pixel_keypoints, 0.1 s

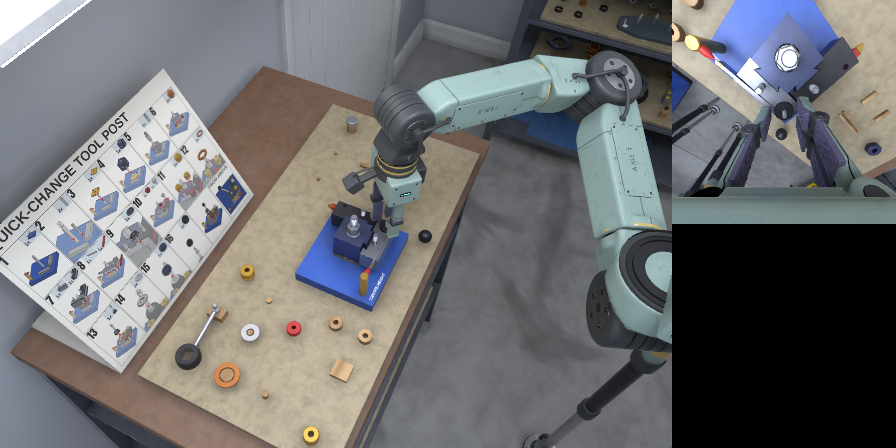R 91 -7 1007, -2 59 81, -32 -77 55, 32. Base. Camera 906, 1 -60 -80

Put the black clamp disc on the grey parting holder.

R560408476 B500500500
